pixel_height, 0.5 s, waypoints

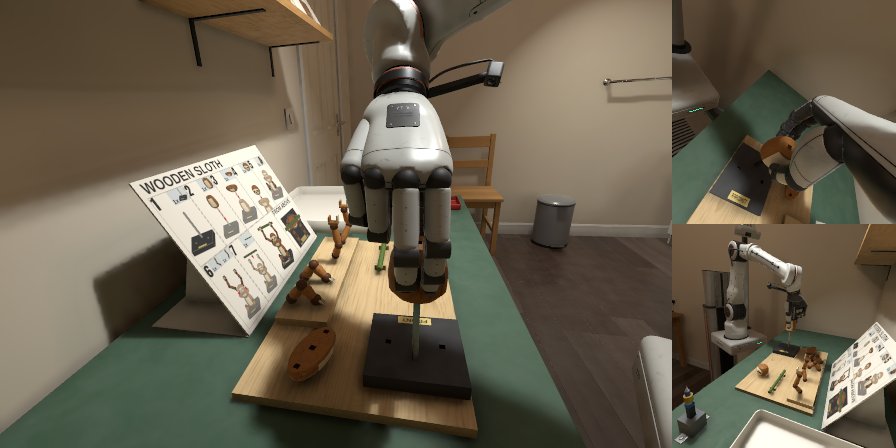R 84 182 338, 0 100 0, -20 0 -98, 46, tips 22 31 176, 34 99 178, 8 98 178, -14 61 80, -31 59 72. Camera 360, -2 35 94, 100 6 0

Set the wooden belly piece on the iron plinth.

R415316101500500500485t501532491i498483496m500483494r500500500l501500500
